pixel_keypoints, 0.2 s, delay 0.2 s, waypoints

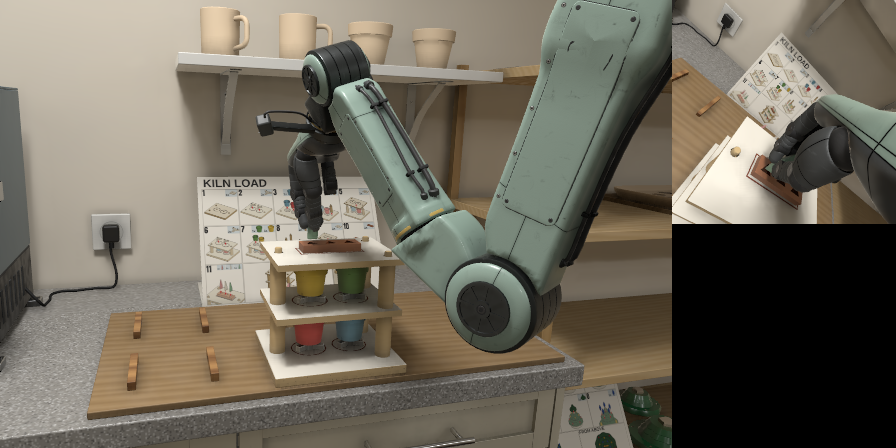R -38 -9 883, 6 94 32, -28 -30 91, 0, tips 19 49 148, 31 63 150, 8 65 150, -14 51 68. Base. Camera 426, 4 -98 -20

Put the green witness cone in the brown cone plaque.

R469382500477495500474490500t502509497i499496498m499495497r500500500 B500500500
